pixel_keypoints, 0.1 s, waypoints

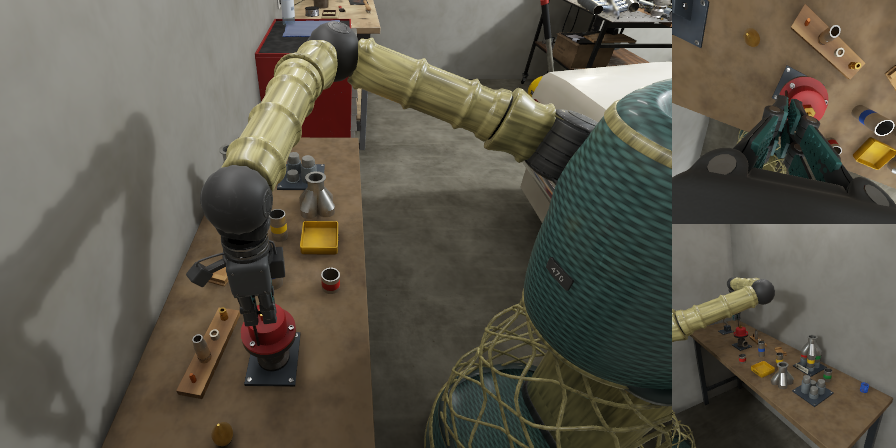R -125 145 641, 0 76 65, -14 -64 75, 4. Camera 735, 0 -76 -64

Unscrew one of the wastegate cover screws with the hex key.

R417559487425642492430628486
